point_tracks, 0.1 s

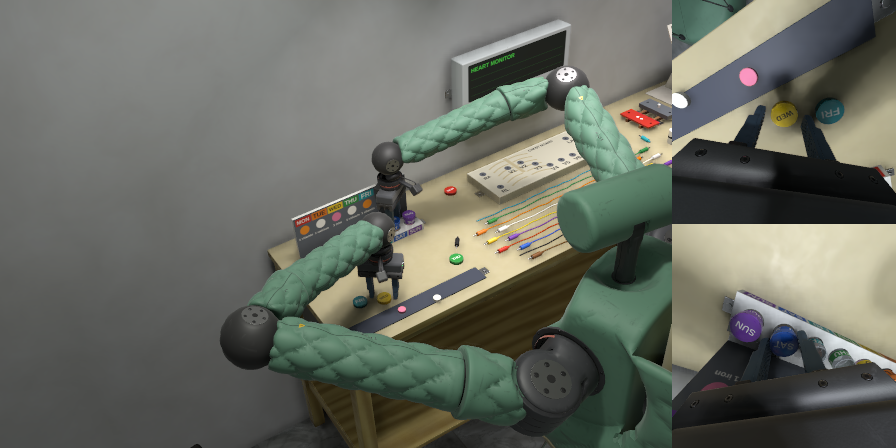R 165 -12 2006, 12 79 60, -40 60 -69, 37. L 123 178 1815, 12 79 61, -97 -3 24, 51. Base. Camera 1279, -12 -79 -61
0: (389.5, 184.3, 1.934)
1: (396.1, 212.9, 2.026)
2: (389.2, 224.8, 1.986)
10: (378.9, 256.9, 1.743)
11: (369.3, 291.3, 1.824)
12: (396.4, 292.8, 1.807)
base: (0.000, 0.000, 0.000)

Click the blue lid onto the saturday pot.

0: (389.5, 185.2, 1.935)
1: (395.4, 214.9, 2.024)
2: (389.9, 224.5, 1.992)
10: (379.0, 260.0, 1.748)
11: (369.4, 294.2, 1.830)
12: (396.4, 295.8, 1.813)
